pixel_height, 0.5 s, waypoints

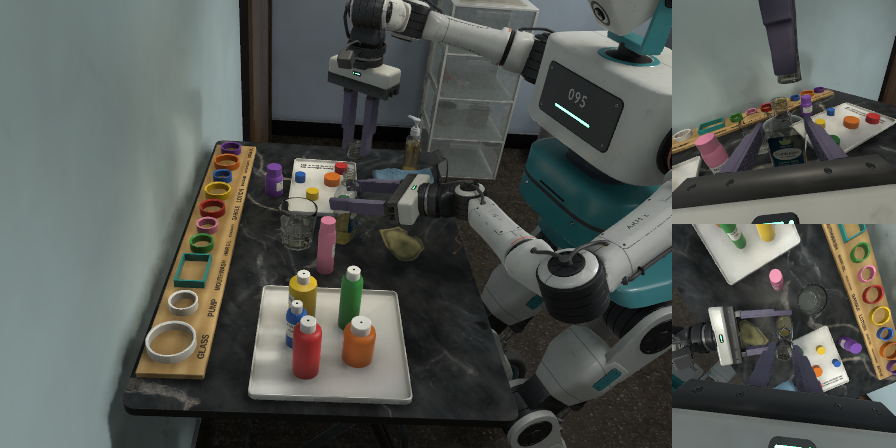R 75 500 1008, 0 100 0, -81 0 58, 31. L 58 606 995, -89 24 39, 41 0 91, 74. Base. Camera 710, 4 56 82, 100 -7 0

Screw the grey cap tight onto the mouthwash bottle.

R350154196499500500488 L344193103500500500491 B500500500
